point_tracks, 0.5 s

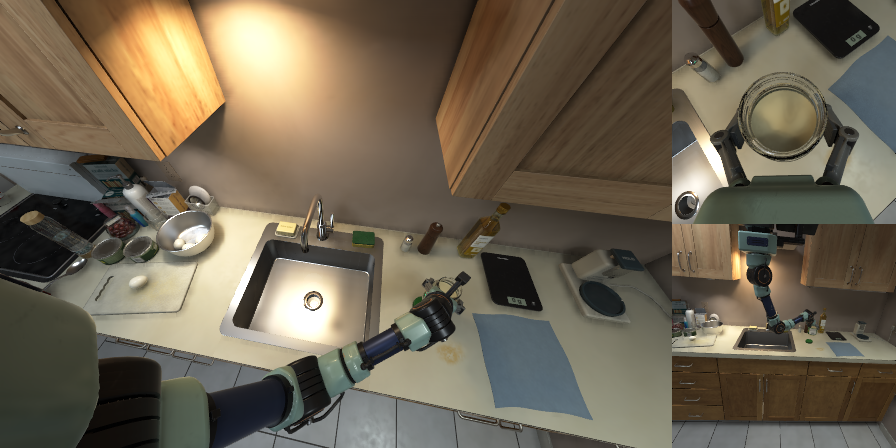R 330 209 683, 53 1 85, 70 57 -44, 83. Base. Camera 825, 0 -61 -79
0: (437.7, 303.0, 0.581)
1: (428.3, 280.0, 0.706)
2: (459.1, 303.7, 0.661)
base: (0.000, 0.000, 0.000)

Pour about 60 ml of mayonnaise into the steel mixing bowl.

0: (404.0, 311.2, 0.547)
1: (397.5, 286.7, 0.670)
2: (422.5, 301.5, 0.642)
